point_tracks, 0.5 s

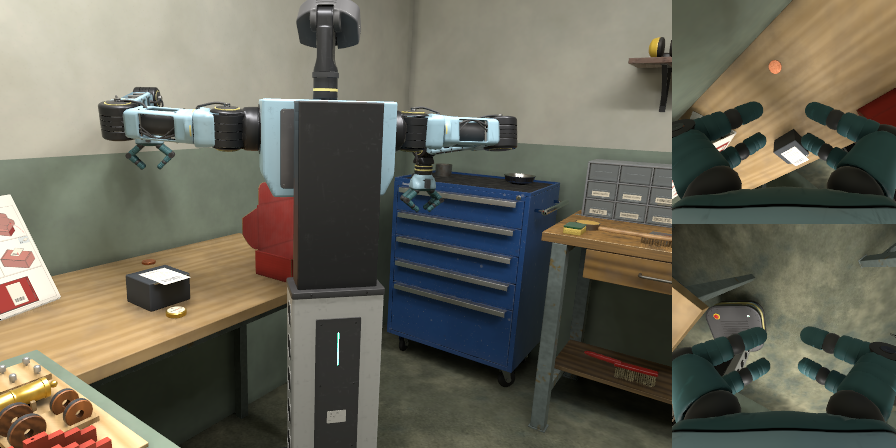R 288 -37 1730, -2 97 22, 98 -2 20, 28, tips 19 -22 109, 19 22 109, -19 22 109, -19 -22 109. L -575 -166 1591, -1 97 23, 97 -4 23, 36, tips 19 26 111, 19 -26 111, -19 -26 111, -19 26 110. Base. Camera 508, 2 -97 -22
0: (422.0, 176.9, 1.704)
1: (413.2, 212.2, 1.725)
2: (426.6, 211.9, 1.735)
3: (0.019, -0.022, 0.109)
4: (0.019, 0.022, 0.109)
5: (-0.019, 0.022, 0.109)
6: (-0.019, -0.022, 0.109)
10: (148.3, 130.9, 1.564)
11: (160.5, 169.7, 1.598)
12: (141.4, 170.0, 1.585)
13: (0.019, 0.026, 0.111)
14: (0.019, -0.026, 0.111)
15: (-0.019, -0.026, 0.111)
16: (-0.019, 0.026, 0.110)
base: (0.000, 0.000, 0.000)

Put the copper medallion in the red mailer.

3: (0.019, -0.022, 0.108)
10: (143.1, 177.7, 1.592)
11: (154.6, 215.1, 1.625)
12: (135.8, 215.4, 1.613)
